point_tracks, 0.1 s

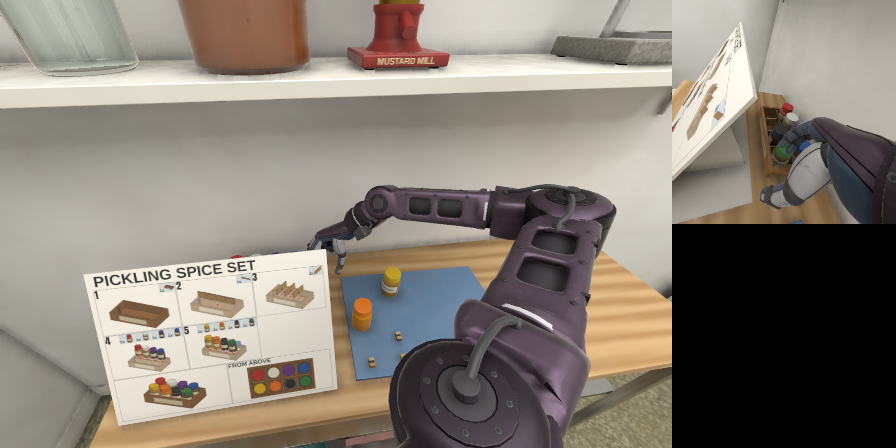R -25 92 588, -17 92 36, -88 -30 38, 52, tips 13 7 105, 20 72 105, 5 72 106, -9 34 55, -18 33 50. Base. Head -50 38. Camera 607, 0 -78 -62
0: (332.6, 214.4, 0.545)
1: (338.0, 269.1, 0.574)
2: (310.8, 257.6, 0.601)
3: (0.013, 0.007, 0.105)
4: (0.020, 0.072, 0.105)
5: (0.005, 0.072, 0.106)
6: (-0.009, 0.034, 0.055)
7: (-0.018, 0.033, 0.050)
base: (0.000, 0.000, 0.000)
head: (-0.871, 0.668)

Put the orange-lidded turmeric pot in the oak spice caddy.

0: (353.2, 227.4, 0.535)
1: (359.0, 282.3, 0.564)
2: (329.4, 271.2, 0.589)
3: (0.013, 0.006, 0.105)
5: (0.005, 0.073, 0.106)
